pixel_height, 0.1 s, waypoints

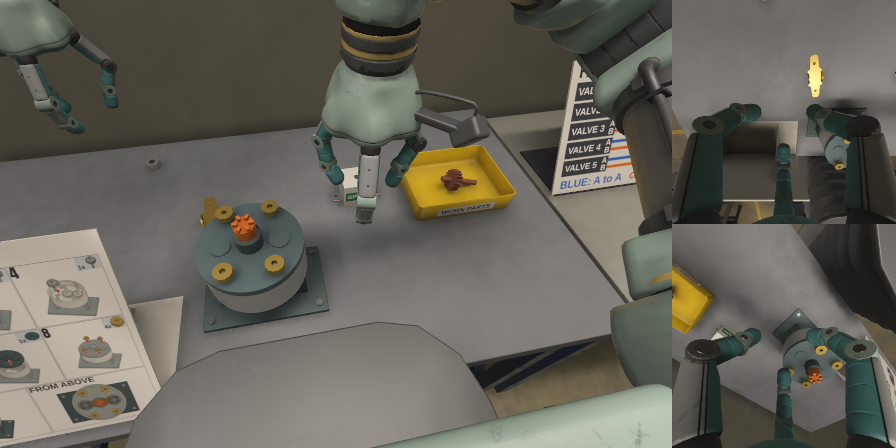R 34 277 269, 0 100 0, -90 0 -43, 59, tips 0 -38 147, 33 19 146, -33 19 147. L -372 277 428, 0 100 0, 76 0 65, 59, tips 0 37 147, 33 -19 147, -32 -19 147. Camera 567, 0 79 61, 100 0 0

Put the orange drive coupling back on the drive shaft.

done
